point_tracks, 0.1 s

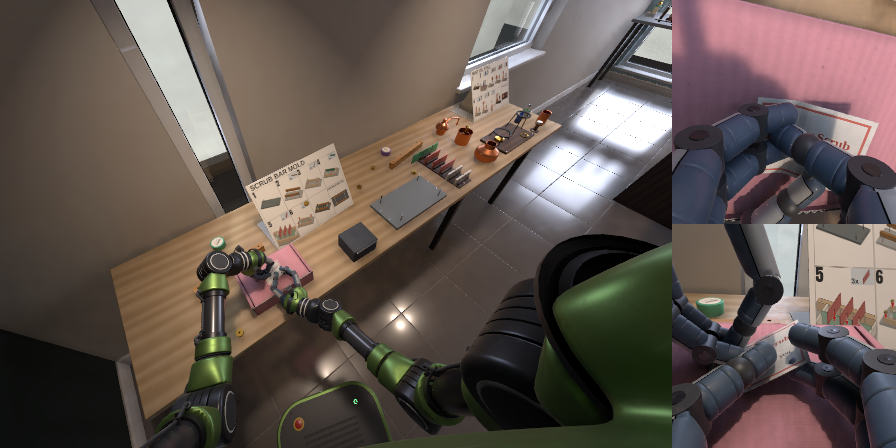R -197 175 904, -53 -64 55, 83 -51 21, 6, tips 0 -14 145, 12 12 147, -12 8 145. L -249 174 918, 17 45 88, 73 -66 20, 0, tips 0 -2 141, 12 0 144, -12 1 144. Base. Camera 916, 0 -62 -79
0: (294.5, 299.7, 0.837)
1: (276.2, 274.4, 0.901)
2: (282.7, 270.3, 0.906)
3: (0.000, -0.014, 0.145)
4: (0.012, 0.012, 0.147)
5: (-0.012, 0.008, 0.145)
10: (250.7, 260.9, 0.812)
11: (268.1, 269.5, 0.920)
12: (263.7, 273.4, 0.916)
13: (0.000, -0.002, 0.141)
14: (0.012, 0.000, 0.144)
15: (-0.012, 0.001, 0.144)
base: (0.000, 0.000, 0.000)

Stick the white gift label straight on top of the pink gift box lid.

0: (296.6, 299.8, 0.837)
1: (277.6, 274.8, 0.900)
2: (285.4, 269.9, 0.907)
3: (0.000, -0.014, 0.146)
5: (-0.012, 0.018, 0.147)
10: (251.5, 262.4, 0.819)
11: (268.6, 271.1, 0.926)
12: (264.2, 274.9, 0.922)
13: (0.000, -0.012, 0.136)
14: (0.012, 0.010, 0.139)
15: (-0.012, 0.010, 0.140)
